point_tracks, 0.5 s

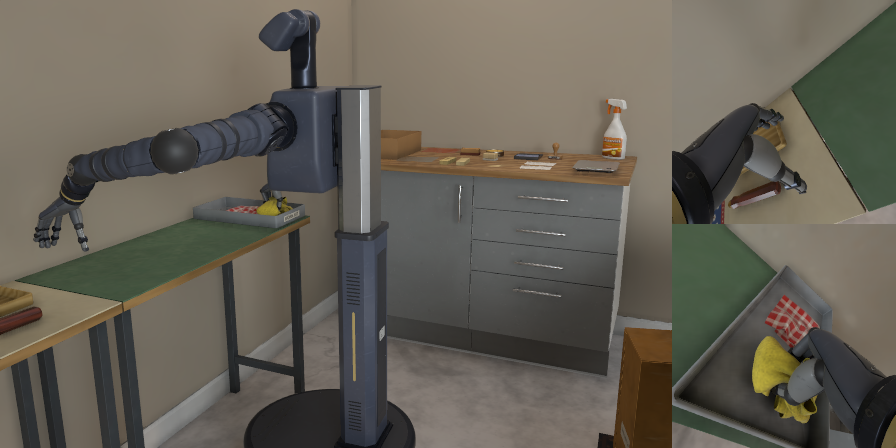R -240 -47 2413, 2 97 25, -89 -10 44, 10, tips 16 19 124, 19 45 124, 4 45 125, -13 47 122, -28 49 110. L -664 50 1619, 2 97 25, 89 9 -45, 96, tips 15 12 123, 21 -106 124, 4 -106 126, -13 -107 121, -28 -105 102. Base. Camera 585, -2 -97 -25
0: (268.8, 178.2, 2.383)
1: (273.6, 210.6, 2.406)
2: (266.6, 209.9, 2.420)
3: (0.016, 0.019, 0.124)
4: (0.019, 0.045, 0.124)
5: (0.004, 0.045, 0.125)
6: (-0.013, 0.047, 0.122)
7: (-0.028, 0.049, 0.110)
10: (60.8, 195.8, 1.590)
11: (83.6, 245.8, 1.593)
12: (50.8, 240.8, 1.646)
13: (0.015, 0.012, 0.123)
14: (0.021, -0.106, 0.124)
15: (0.004, -0.106, 0.126)
16: (-0.013, -0.107, 0.121)
17: (-0.028, -0.105, 0.102)
base: (0.000, 0.000, 0.000)

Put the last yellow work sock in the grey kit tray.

0: (268.9, 180.6, 2.386)
1: (272.5, 212.8, 2.411)
2: (267.9, 212.3, 2.420)
3: (0.016, 0.036, 0.121)
4: (0.020, 0.037, 0.120)
5: (0.004, 0.043, 0.123)
6: (-0.013, 0.048, 0.122)
7: (-0.028, 0.050, 0.109)
10: (60.8, 195.9, 1.590)
11: (83.6, 245.9, 1.593)
12: (50.7, 240.9, 1.645)
13: (0.015, 0.012, 0.124)
15: (0.004, -0.107, 0.126)
